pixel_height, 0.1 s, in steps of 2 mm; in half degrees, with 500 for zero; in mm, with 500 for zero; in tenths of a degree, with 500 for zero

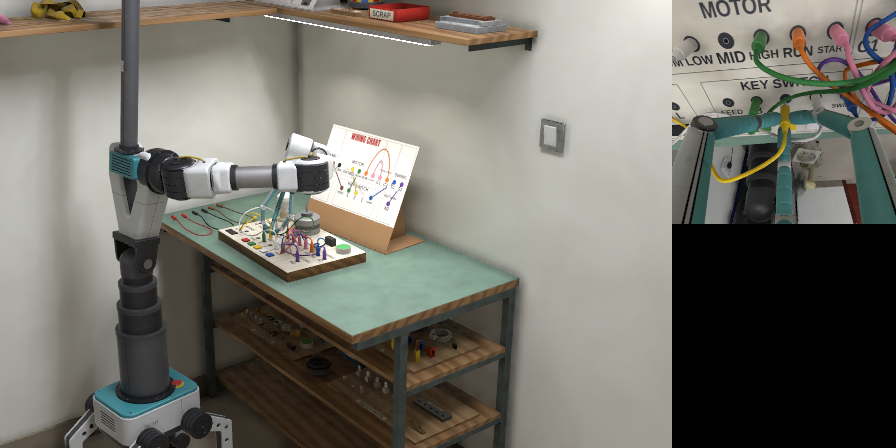R -218 1031 2789, -33 93 -18, 2 -18 -98, 7, tips 0 -9 198, 10 7 199, -7 4 198. Base. Camera 1935, 0 34 94, 100 0 0

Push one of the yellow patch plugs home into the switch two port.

R269230451500500500498t500514495i481488491m517490492 B500500500
